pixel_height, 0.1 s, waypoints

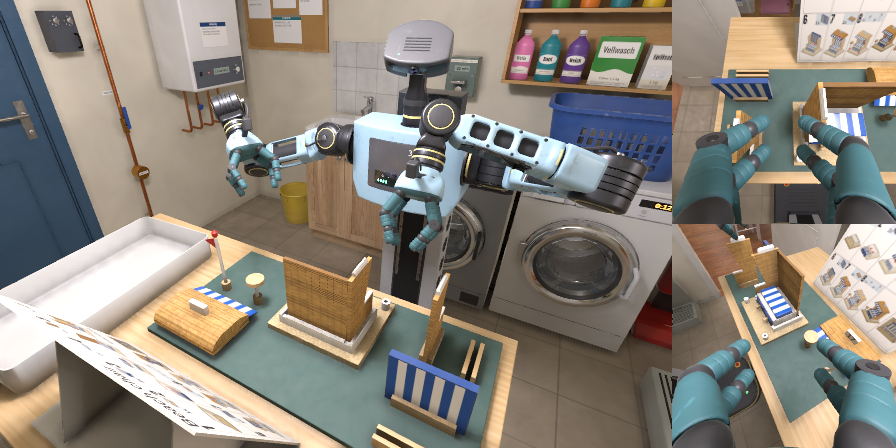R -184 345 788, 40 67 -63, -84 0 -54, 68, tips 19 -42 131, 19 42 131, -19 42 131, -19 -42 131. L 124 351 545, -28 83 -49, -86 1 50, 28, tips 18 22 131, 19 -22 131, -19 -22 131, -19 22 131. Base. Camera 600, 0 50 87, 100 0 0

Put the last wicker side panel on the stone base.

R258182255500500500501t500500500i500500500r500500500 L438247239503500498501t500500500i500500500m500501500r500500500
